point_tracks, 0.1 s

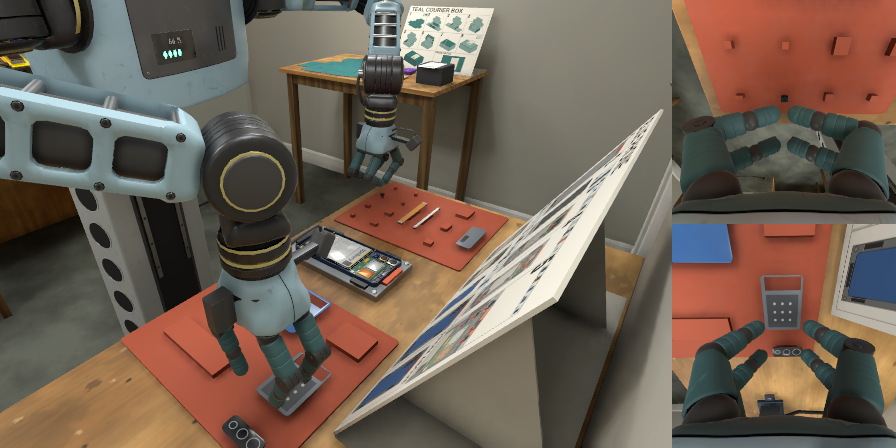R -65 145 424, 1 86 51, 75 33 -57, 39, tips 19 -28 131, 19 27 131, -19 27 131, -19 -28 131. L 80 -81 869, -2 85 53, -64 40 -66, 5, tips 19 11 109, 19 -11 109, -19 -11 109, -19 11 109. Base. Camera 405, -2 -86 -51
0: (257.6, 271.2, 0.363)
1: (251.8, 351.3, 0.441)
2: (290.6, 381.6, 0.408)
3: (0.019, -0.028, 0.131)
4: (0.019, 0.027, 0.131)
5: (-0.019, 0.027, 0.131)
6: (-0.019, -0.028, 0.131)
10: (377.8, 128.4, 0.805)
11: (370.1, 186.3, 0.861)
12: (377.1, 182.1, 0.877)
13: (0.019, 0.011, 0.109)
14: (0.019, -0.011, 0.109)
15: (-0.019, -0.011, 0.109)
16: (-0.019, 0.011, 0.109)
base: (0.000, 0.000, 0.000)

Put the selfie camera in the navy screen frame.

0: (257.7, 271.3, 0.363)
1: (252.1, 351.4, 0.441)
2: (290.6, 381.5, 0.408)
4: (0.019, 0.028, 0.131)
5: (-0.019, 0.028, 0.131)
10: (377.4, 131.1, 0.808)
11: (369.8, 188.6, 0.864)
12: (376.7, 184.5, 0.880)
14: (0.019, -0.012, 0.109)
